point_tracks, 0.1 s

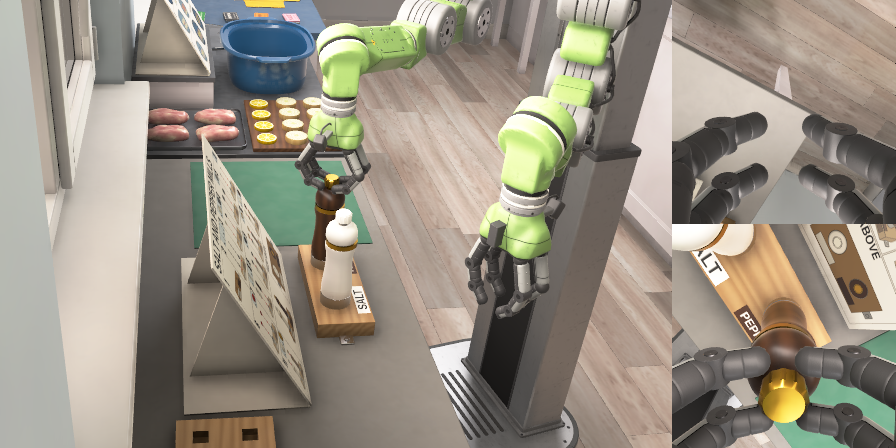R -9 -64 1459, -8 85 51, -94 -23 24, 13, tips 19 -15 131, 18 14 130, -18 14 130, -18 -14 130. L 231 104 1142, -7 85 52, 60 45 -66, 21, tips 18 18 147, 18 -18 147, -18 -18 146, -18 18 147. Base. Camera 887, 8 -85 -51
0: (335.4, 125.7, 1.397)
1: (338.6, 189.2, 1.455)
2: (321.4, 185.1, 1.463)
3: (0.019, -0.015, 0.131)
4: (0.018, 0.014, 0.130)
5: (-0.018, 0.014, 0.130)
6: (-0.018, -0.014, 0.130)
10: (516.3, 224.0, 1.081)
11: (511.1, 304.7, 1.129)
12: (489.6, 289.8, 1.156)
13: (0.018, 0.018, 0.147)
14: (0.018, -0.018, 0.147)
15: (-0.018, -0.018, 0.146)
16: (-0.018, 0.018, 0.147)
base: (0.000, 0.000, 0.000)

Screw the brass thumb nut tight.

0: (335.7, 125.8, 1.399)
1: (338.9, 189.2, 1.456)
2: (321.7, 185.1, 1.464)
4: (0.018, 0.014, 0.131)
5: (-0.018, 0.014, 0.131)
6: (-0.018, -0.014, 0.131)
10: (516.3, 224.1, 1.081)
11: (511.3, 304.8, 1.129)
12: (489.6, 289.8, 1.156)
14: (0.018, -0.019, 0.146)
15: (-0.018, -0.017, 0.146)
